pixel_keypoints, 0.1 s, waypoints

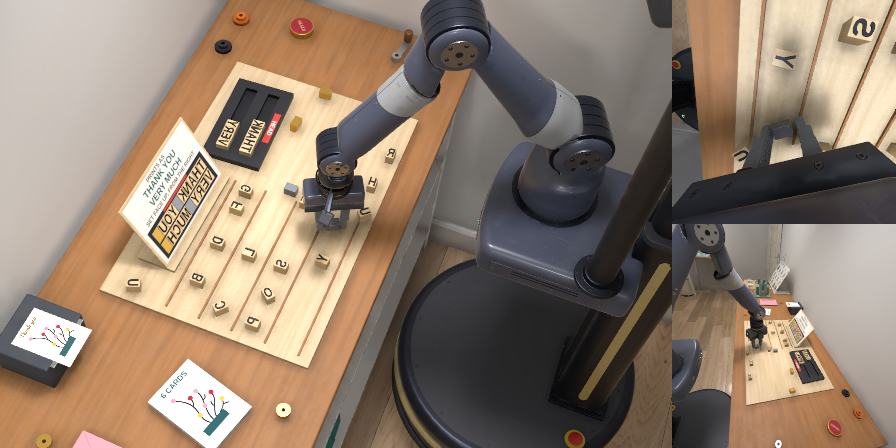R -9 -3 1897, -4 55 84, -99 7 -10, 35. Base. Camera 1617, 4 -55 -84

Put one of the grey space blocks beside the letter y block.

R497443500503495500485497501 B501499500
